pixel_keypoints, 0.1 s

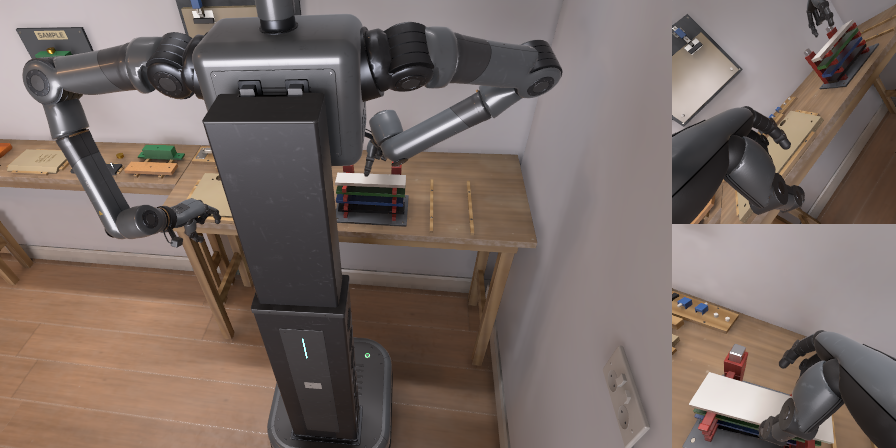R 105 -179 1321, -20 68 70, 33 -63 71, 47, tips 17 3 124, 27 89 125, 6 44 74, -13 40 66. L -355 11 1236, 18 49 86, -49 80 -35, 32, tips 17 -13 123, 26 -79 125, 6 -44 75, -13 -40 67. Base. Camera 1772, -7 -72 -68

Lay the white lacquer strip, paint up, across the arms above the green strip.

R557340482542399488548384483t500500500i501500500m500500501r500500500 L351471500t500500500i500500500m500500500r500500499
